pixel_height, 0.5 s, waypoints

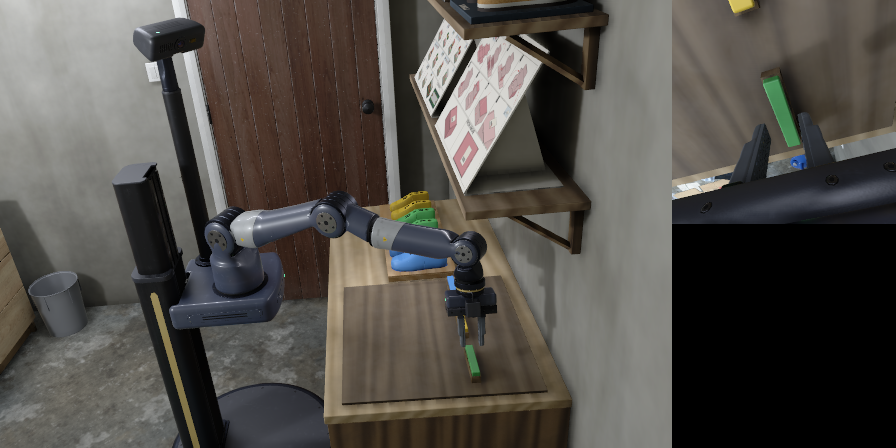R 223 927 1159, -1 98 -21, 100 0 -2, 31. Base. Camera 1005, -5 45 89, 99 10 0

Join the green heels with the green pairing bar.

R470349049500499500500 B500500500
